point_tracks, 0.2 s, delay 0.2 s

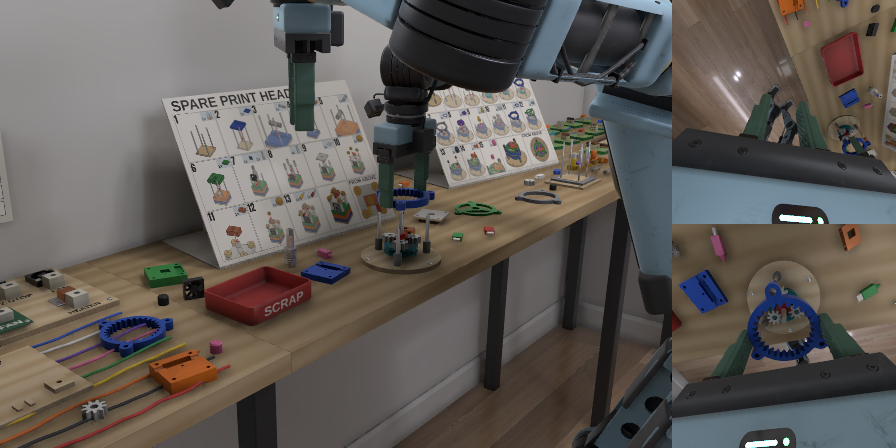R 112 -49 1189, 0 95 31, 66 -23 72, 83. L -38 -120 801, 0 95 30, -18 -30 94, 33. Base. Camera 429, 0 -95 -30
0: (405.0, 121.2, 1.152)
1: (383.8, 199.9, 1.152)
2: (420.5, 187.3, 1.226)
10: (299.2, 3.1, 0.765)
11: (297.4, 112.0, 0.826)
12: (304.1, 119.6, 0.776)
base: (0.000, 0.000, 0.000)

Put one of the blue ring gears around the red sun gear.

0: (404.7, 125.4, 1.155)
1: (385.5, 203.2, 1.158)
2: (418.7, 191.7, 1.225)
10: (299.0, 3.4, 0.765)
11: (297.3, 112.2, 0.826)
12: (303.9, 119.8, 0.777)
